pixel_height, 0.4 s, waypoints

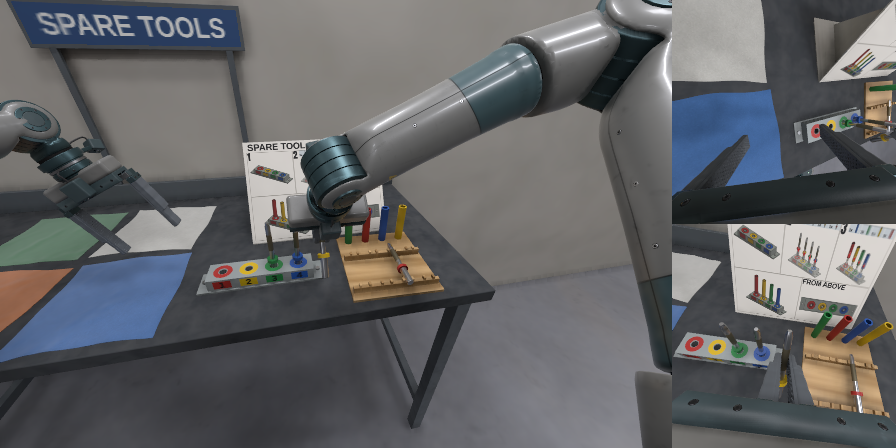R -31 311 451, -12 78 61, 98 0 19, 11. L -427 319 472, 42 91 8, 88 -42 19, 128. Base. Head -11 32. Camera 449, 0 53 85, 100 0 0

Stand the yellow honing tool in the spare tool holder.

R250233154561498513489 L147233130500500500500
